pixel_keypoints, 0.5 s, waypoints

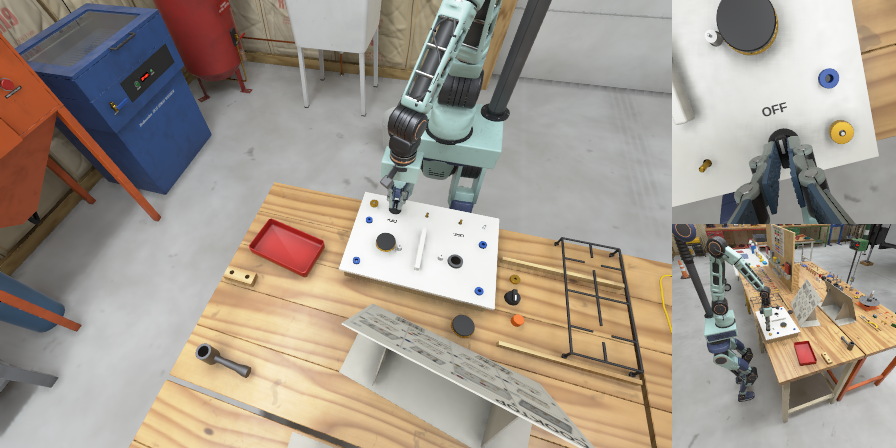R 176 -65 950, 6 56 83, -95 -22 22, 11. Base. Camera 1717, -6 -56 -82

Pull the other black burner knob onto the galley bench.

R564413477563459481557457479 B500500500
